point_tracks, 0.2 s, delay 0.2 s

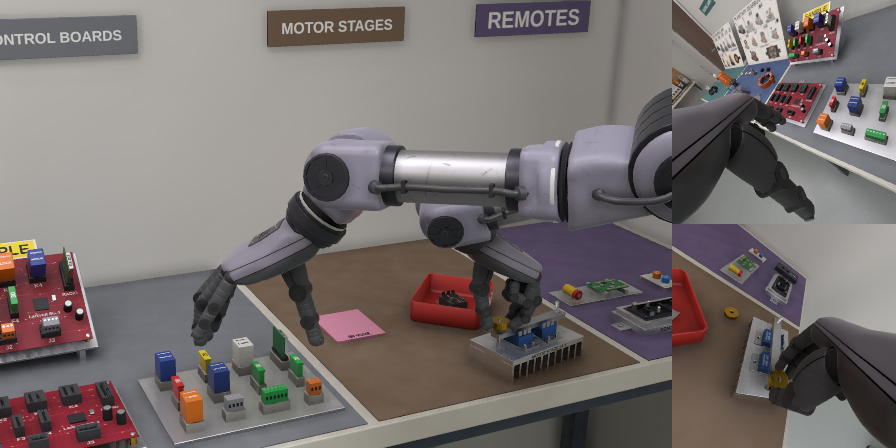R 228 130 1344, -3 95 32, 96 -7 28, 20, tips 14 27 125, 22 63 125, 5 61 126, -12 43 56, -28 40 51. L -80 116 1061, -2 95 32, 99 7 -16, 96, tips 15 12 123, 26 -105 124, 5 -106 125, -16 -106 122, -40 -102 103. Base. Camera 1483, 2 -95 -32
0: (507.8, 235.0, 1.305)
1: (487.3, 318.8, 1.338)
2: (513.8, 315.9, 1.349)
3: (0.014, 0.027, 0.125)
4: (0.022, 0.063, 0.125)
5: (0.005, 0.061, 0.126)
6: (-0.012, 0.043, 0.056)
7: (-0.028, 0.040, 0.051)
10: (260.4, 224.9, 1.023)
11: (313.5, 334.4, 1.052)
12: (209.5, 325.0, 1.070)
13: (0.015, 0.012, 0.123)
14: (0.026, -0.105, 0.124)
15: (0.005, -0.106, 0.125)
16: (-0.016, -0.106, 0.122)
17: (-0.040, -0.102, 0.103)
base: (0.000, 0.000, 0.000)

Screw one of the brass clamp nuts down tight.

0: (507.5, 234.3, 1.305)
1: (483.2, 318.7, 1.336)
2: (517.8, 314.9, 1.351)
3: (0.015, 0.020, 0.124)
4: (0.023, 0.071, 0.125)
5: (0.005, 0.070, 0.125)
6: (-0.012, 0.042, 0.058)
7: (-0.028, 0.039, 0.053)
10: (260.3, 224.8, 1.023)
11: (313.5, 334.4, 1.052)
12: (209.5, 325.0, 1.070)
